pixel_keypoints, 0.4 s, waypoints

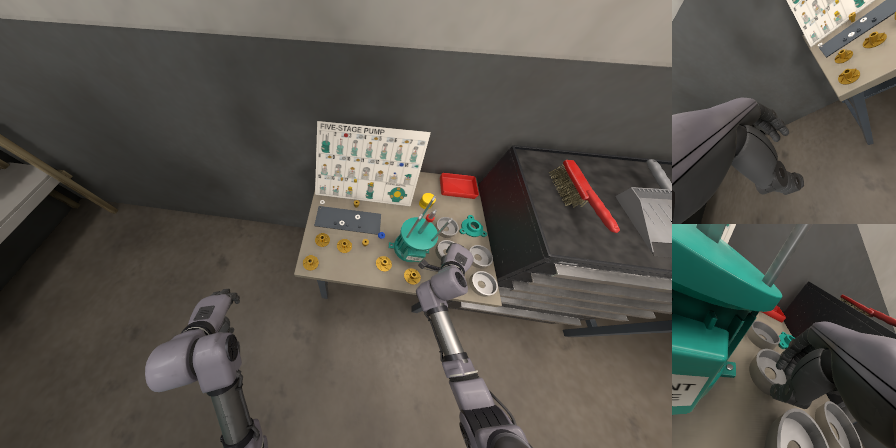R 405 118 815, 21 23 95, 59 -81 6, 22, tips 15 28 125, 22 65 125, 5 65 125, -11 40 66, -27 38 60. L -286 251 615, -5 51 86, 12 86 -50, 59, tips 15 -10 125, 24 -84 126, 5 -84 125, -14 -85 122, -36 -84 109. Base. Camera 1574, 0 -49 -87

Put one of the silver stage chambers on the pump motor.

R615544531604555527609545526t500506500i499494500m500495500r500500500l500500500 L378623501394661498397610504t500500500i500500500m500500500r500500500l500500500 B500500500
